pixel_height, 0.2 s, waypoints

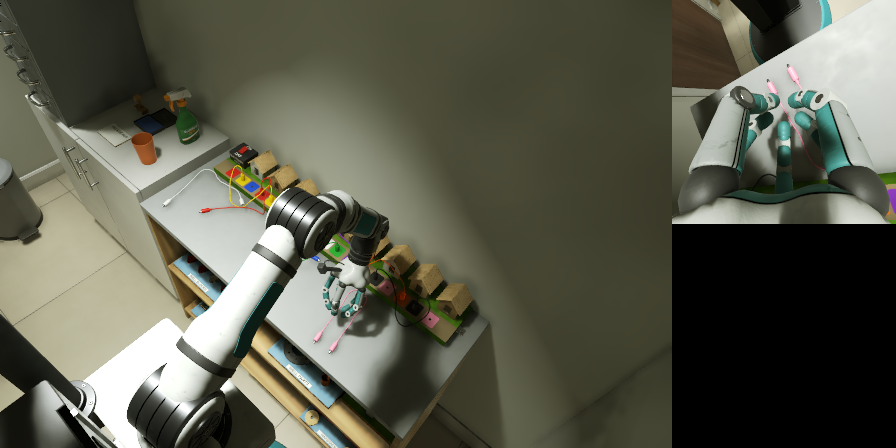R 68 1103 627, -29 83 -47, 44 55 70, 28, tips 0 -22 146, 21 -7 147, 13 18 147, -13 18 147, -21 -7 146. Base. Camera 1203, 4 77 64, 100 -6 0

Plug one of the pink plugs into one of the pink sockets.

R330307080498500502499t500501500i499500500m499499499r501500499l500500500 B500501500
